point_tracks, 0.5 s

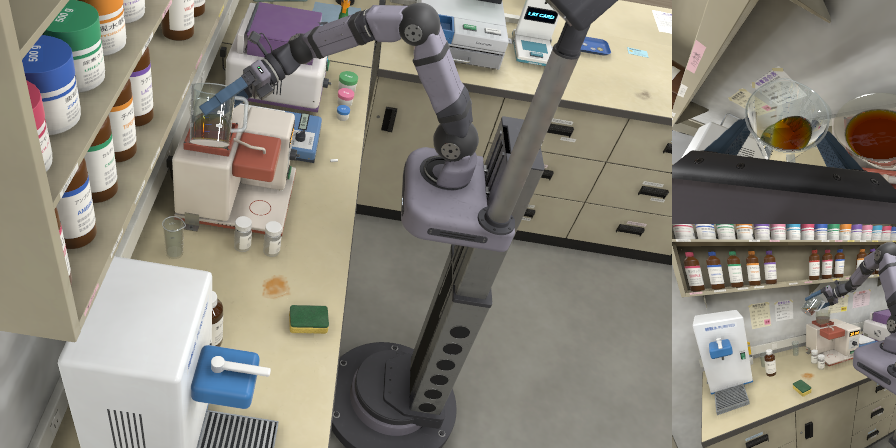R -301 -260 1633, -80 59 -12, -12 5 99, 100. Camera 2204, 13 -70 -70
0: (248.5, 83.7, 1.648)
1: (205.2, 107.0, 1.574)
2: (208.6, 117.4, 1.693)

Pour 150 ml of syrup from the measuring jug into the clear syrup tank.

0: (266.2, 108.3, 1.572)
1: (225.8, 146.1, 1.526)
2: (224.2, 136.8, 1.629)
